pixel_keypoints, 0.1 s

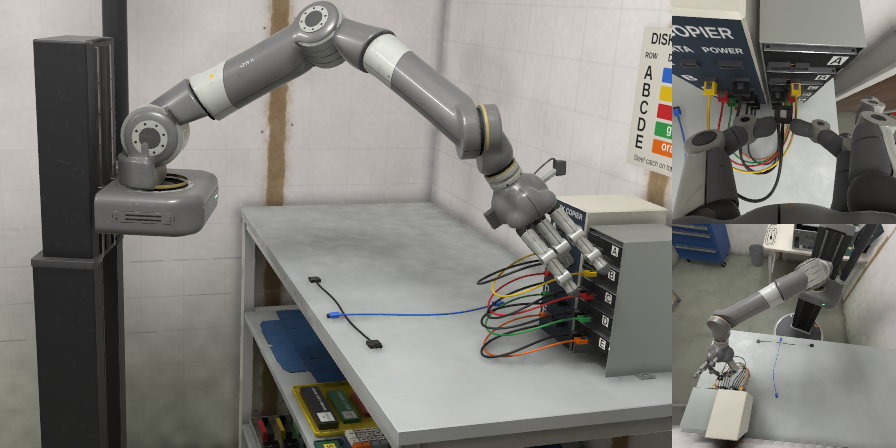R 386 64 1467, 55 78 30, 22 21 -95, 16, tips 0 -22 158, 30 105 172, 0 18 160, -30 95 176. Base. Camera 613, 5 -97 -26

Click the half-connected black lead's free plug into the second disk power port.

R694480506723556503729561513t500510495i500503498m500485492r500500500 B500500500
